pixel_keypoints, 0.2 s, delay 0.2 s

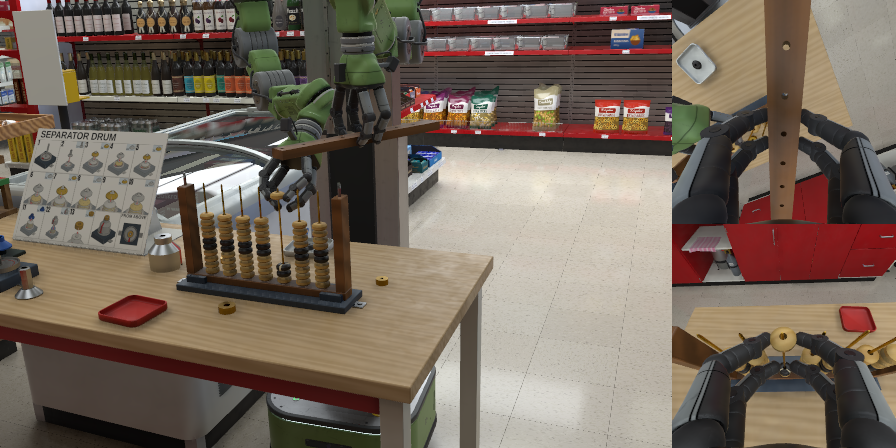R -105 -47 1390, -27 84 -47, -92 -8 39, 23, tips 19 -20 147, 18 19 147, -18 14 146, -18 -12 145. L 46 -159 1310, 5 95 31, 59 22 -78, 28, tips 18 22 146, 18 -22 146, -18 -22 146, -18 22 146. Base. Camera 1372, -5 -95 -31

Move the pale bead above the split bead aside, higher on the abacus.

R458362495447436497433435493t500506498i499491498m500499500r500501500 L521268500529370505518366496t500477490i500533484m500531485r500469486 B500500500
